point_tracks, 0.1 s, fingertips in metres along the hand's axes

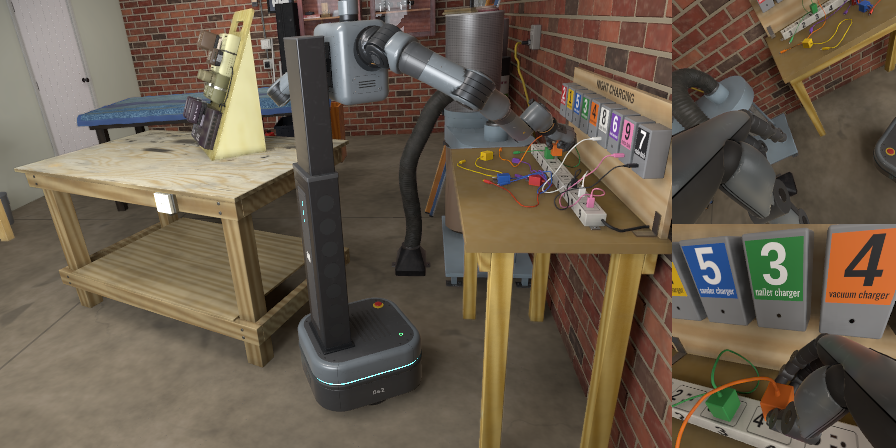R 776 -273 1686, 18 45 87, 98 -1 -20, 25, tips 17 26 123, 25 67 125, 6 67 125, -14 43 57. L 28 -574 2180, -11 95 30, -99 -11 -1, 71, tips 17 13 122, 29 -104 124, 6 -44 75, -13 -40 67. Base. Camera 1438, -8 -92 -39
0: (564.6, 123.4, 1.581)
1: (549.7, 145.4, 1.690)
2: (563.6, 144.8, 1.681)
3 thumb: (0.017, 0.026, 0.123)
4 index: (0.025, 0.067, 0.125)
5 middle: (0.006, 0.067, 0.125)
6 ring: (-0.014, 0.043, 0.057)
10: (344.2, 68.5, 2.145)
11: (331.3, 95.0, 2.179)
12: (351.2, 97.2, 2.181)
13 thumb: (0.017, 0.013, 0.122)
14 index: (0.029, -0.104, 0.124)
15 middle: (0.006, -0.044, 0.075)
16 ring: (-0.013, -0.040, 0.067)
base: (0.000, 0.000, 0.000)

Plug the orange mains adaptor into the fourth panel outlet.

0: (563.8, 125.7, 1.592)
1: (551.2, 147.2, 1.700)
2: (560.5, 146.9, 1.694)
3 thumb: (0.021, 0.058, 0.111)
4 index: (0.024, 0.051, 0.120)
5 middle: (0.006, 0.051, 0.118)
6 ring: (-0.013, 0.043, 0.057)
10: (344.2, 68.5, 2.145)
11: (331.3, 95.1, 2.179)
12: (351.1, 97.3, 2.181)
14 index: (0.029, -0.106, 0.124)
15 middle: (0.006, -0.043, 0.075)
